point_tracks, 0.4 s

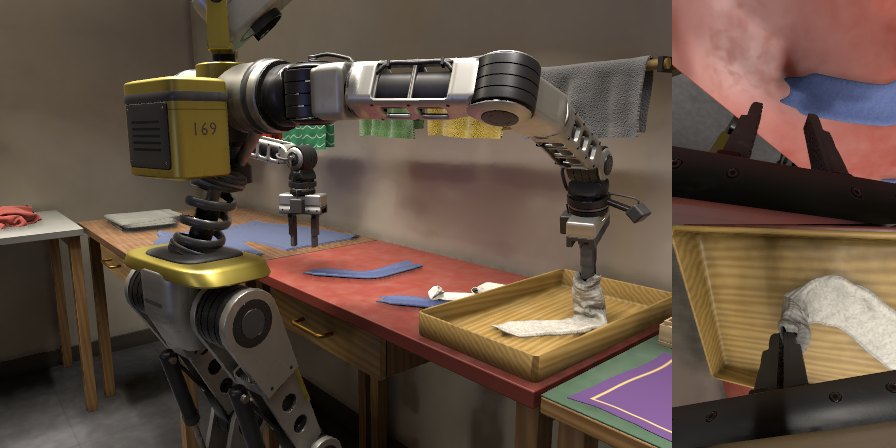R 465 87 994, 18 91 37, -59 40 -70, 2. L -79 44 1353, 2 98 18, 94 4 -34, 45. Base. Camera 1130, -2 -98 -18
0: (587.5, 210.2, 0.949)
1: (589.1, 267.3, 1.002)
2: (586.0, 272.9, 0.986)
10: (301.8, 193.0, 1.331)
11: (315.3, 241.3, 1.342)
12: (291.5, 239.8, 1.364)
base: (0.000, 0.000, 0.000)

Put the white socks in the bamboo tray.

0: (586.8, 217.3, 0.979)
1: (586.0, 273.5, 1.030)
2: (584.0, 278.9, 1.013)
10: (301.8, 193.1, 1.331)
11: (315.4, 241.3, 1.342)
12: (291.5, 239.9, 1.364)
